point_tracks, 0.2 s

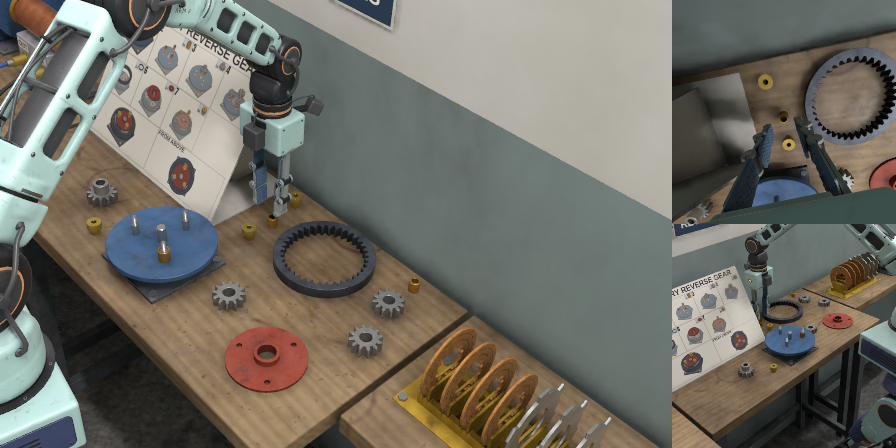R -116 -46 1403, -7 77 63, 74 47 -48, 38. Base. Camera 934, 7 -77 -64
0: (270.4, 139.8, 1.327)
1: (257.7, 189.5, 1.417)
2: (280.7, 204.3, 1.389)
base: (0.000, 0.000, 0.000)

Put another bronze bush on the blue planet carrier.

0: (271.8, 144.3, 1.335)
1: (259.0, 193.4, 1.425)
2: (282.0, 208.2, 1.397)
